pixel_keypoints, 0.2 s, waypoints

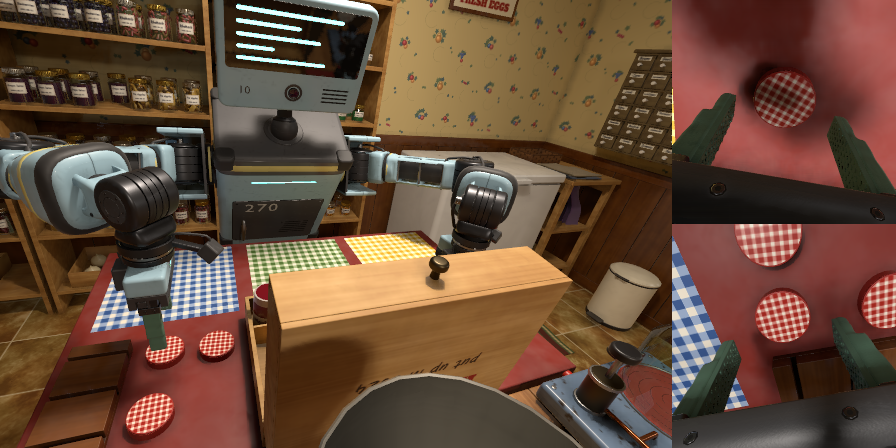R -273 152 505, -10 89 45, 33 46 -83, 76. L 240 153 678, -12 89 44, 34 45 -82, 76. Base. Camera 468, 11 -89 -45

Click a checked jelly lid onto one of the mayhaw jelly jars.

R314547500 L629536503626630508600589499 B500500500
